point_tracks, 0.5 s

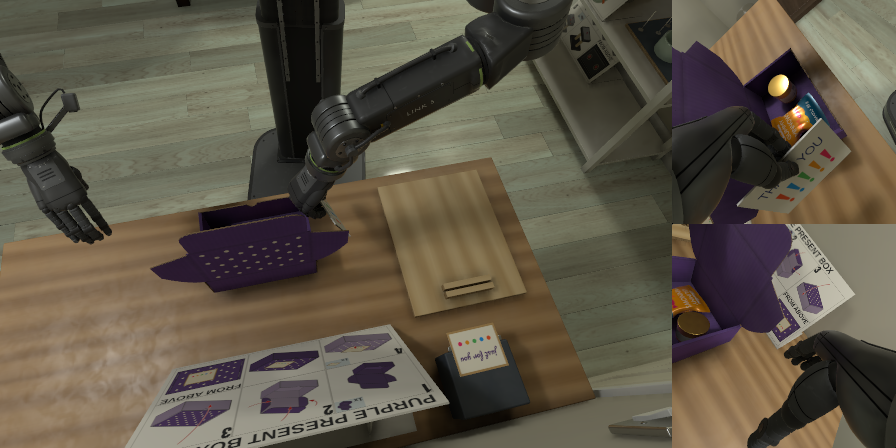R -398 -25 686, -2 41 91, 53 77 -34, 81, tips 13 -10 103, 18 89 104, 3 90 105, -11 90 102, -24 88 86. L -31 -47 755, 29 28 91, 87 -47 -13, 0, tips 13 -34 104, 18 -45 106, 3 -44 104, -11 -42 102, -22 -42 91. Base. Camera 1636, 2 -41 -91
0: (48.3, 168.6, 0.577)
1: (82.3, 184.8, 0.703)
2: (102.9, 231.7, 0.669)
3: (0.013, -0.010, 0.103)
4: (0.018, 0.089, 0.104)
5: (0.003, 0.090, 0.105)
6: (-0.011, 0.090, 0.102)
7: (-0.024, 0.088, 0.086)
10: (291.9, 170.9, 0.645)
11: (322.4, 194.4, 0.754)
12: (312.8, 199.7, 0.757)
13: (0.013, -0.034, 0.104)
14: (0.018, -0.045, 0.106)
15: (0.003, -0.044, 0.104)
16: (-0.011, -0.042, 0.102)
17: (-0.022, -0.042, 0.091)
base: (0.000, 0.000, 0.000)

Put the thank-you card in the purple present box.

0: (47.9, 168.8, 0.577)
1: (82.0, 184.9, 0.703)
2: (102.6, 231.7, 0.669)
10: (232.1, 183.7, 0.640)
11: (276.0, 208.8, 0.743)
12: (266.2, 211.2, 0.749)
13: (0.014, -0.048, 0.098)
14: (0.017, -0.036, 0.102)
15: (0.003, -0.041, 0.103)
16: (-0.010, -0.040, 0.101)
17: (-0.022, -0.041, 0.091)
